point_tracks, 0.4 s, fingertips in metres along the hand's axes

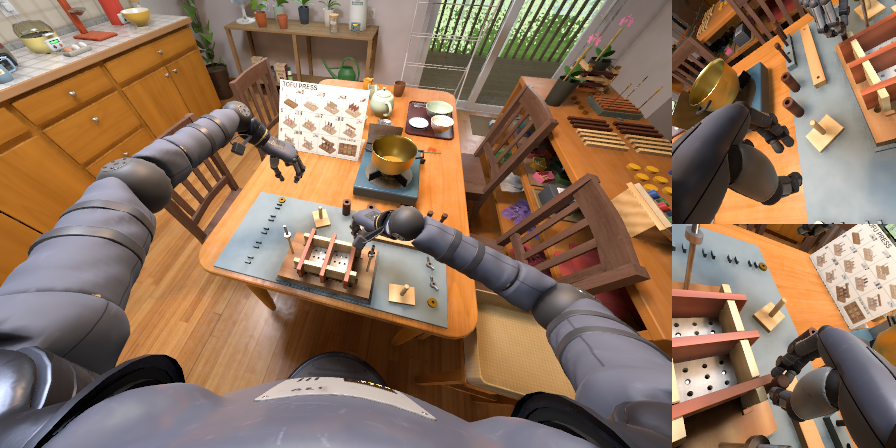R 73 41 675, -5 57 82, -50 -72 48, 8, tips 15 35 124, 24 58 125, 7 59 125, -10 42 56, -22 42 51. L -153 -150 731, -1 60 80, -100 0 -1, 30, tips 15 -24 124, 24 -69 126, 7 -69 125, -10 -40 66, -22 -39 59. Base. Camera 701, 0 -59 -80
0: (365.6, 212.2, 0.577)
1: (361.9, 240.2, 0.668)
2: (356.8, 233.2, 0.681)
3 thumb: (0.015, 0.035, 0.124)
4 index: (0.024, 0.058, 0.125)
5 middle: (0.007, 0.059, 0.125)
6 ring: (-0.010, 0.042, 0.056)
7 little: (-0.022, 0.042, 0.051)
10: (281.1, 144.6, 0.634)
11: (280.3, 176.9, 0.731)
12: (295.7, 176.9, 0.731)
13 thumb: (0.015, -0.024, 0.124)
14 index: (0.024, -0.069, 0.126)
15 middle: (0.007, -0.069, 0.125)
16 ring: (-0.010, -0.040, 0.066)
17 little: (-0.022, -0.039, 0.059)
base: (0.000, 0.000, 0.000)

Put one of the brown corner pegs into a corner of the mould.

0: (365.4, 215.4, 0.588)
1: (361.1, 241.6, 0.681)
2: (357.5, 236.7, 0.691)
3 thumb: (0.018, 0.060, 0.114)
4 index: (0.021, 0.045, 0.120)
5 middle: (0.006, 0.047, 0.119)
6 ring: (-0.010, 0.043, 0.056)
7 little: (-0.021, 0.042, 0.051)
10: (281.2, 144.6, 0.635)
11: (280.4, 176.9, 0.731)
12: (295.8, 176.9, 0.732)
14 index: (0.024, -0.070, 0.126)
17 little: (-0.021, -0.039, 0.059)
